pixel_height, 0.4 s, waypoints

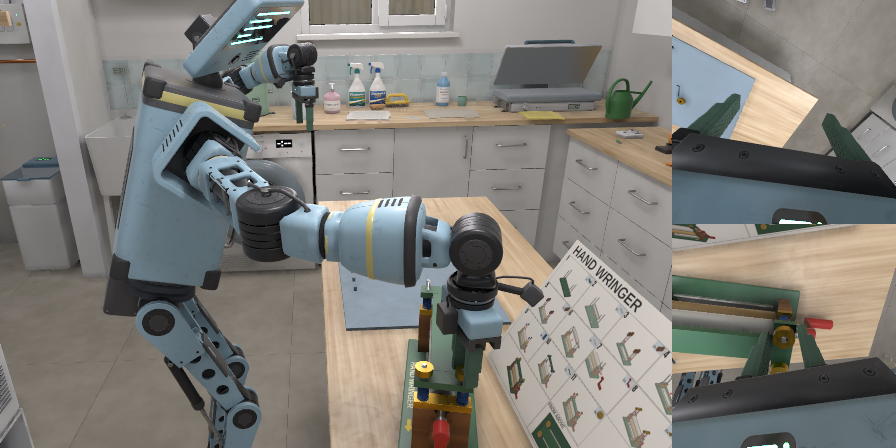R 186 513 658, 0 100 0, 16 -1 -99, 35. L -105 354 1698, 0 100 0, -32 0 95, 110. Base. Camera 689, -1 38 92, 100 1 0

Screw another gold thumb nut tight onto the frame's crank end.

R464369177500403500500 L304122335 B500500500
